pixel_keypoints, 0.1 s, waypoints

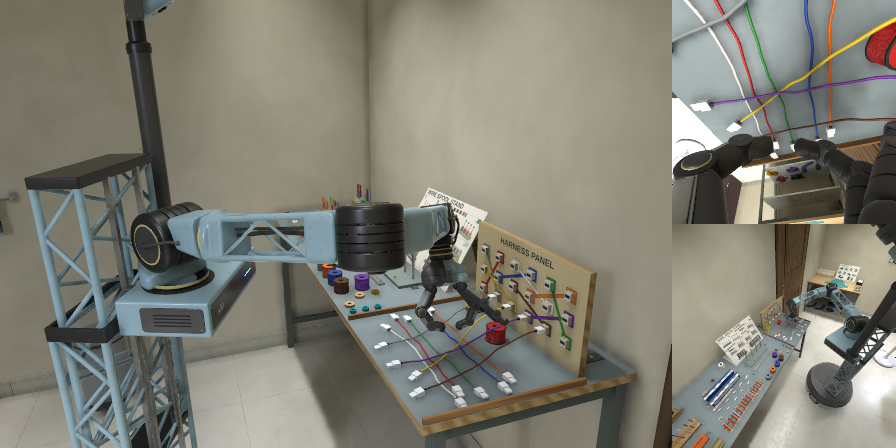R 289 264 1236, 12 99 -6, 99 -12 -2, 24, tips 0 -25 158, 30 125 157, 0 23 160, -30 124 157. Base. Camera 719, -4 -96 -29

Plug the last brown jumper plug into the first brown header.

R605609455591681467612686445t500499500i500500500m500501500r500499501 B500500500
